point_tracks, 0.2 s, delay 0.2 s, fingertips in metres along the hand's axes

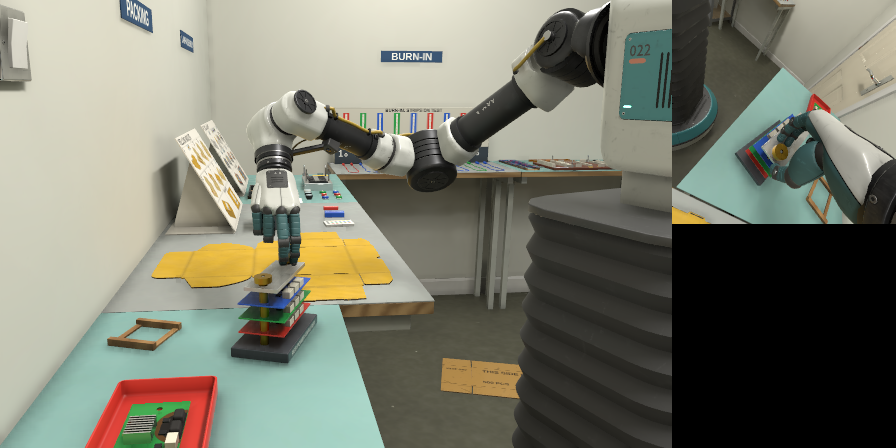R -81 48 958, 0 97 22, 15 22 -96, 35, tips 15 21 124, 24 71 125, 7 72 125, -10 40 66, -22 39 59. Base. Camera 1190, 0 -97 -22
0: (284.8, 179.8, 0.932)
1: (284.7, 247.6, 0.985)
2: (287.1, 256.6, 0.932)
3 thumb: (0.015, 0.021, 0.124)
4 index: (0.024, 0.071, 0.125)
5 middle: (0.007, 0.072, 0.125)
6 ring: (-0.010, 0.040, 0.066)
7 little: (-0.022, 0.039, 0.059)
base: (0.000, 0.000, 0.000)

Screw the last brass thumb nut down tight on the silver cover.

0: (284.1, 179.7, 0.930)
1: (279.4, 248.0, 0.981)
2: (292.2, 256.1, 0.933)
3 thumb: (0.014, 0.022, 0.125)
4 index: (0.024, 0.072, 0.125)
7 little: (-0.021, 0.039, 0.059)
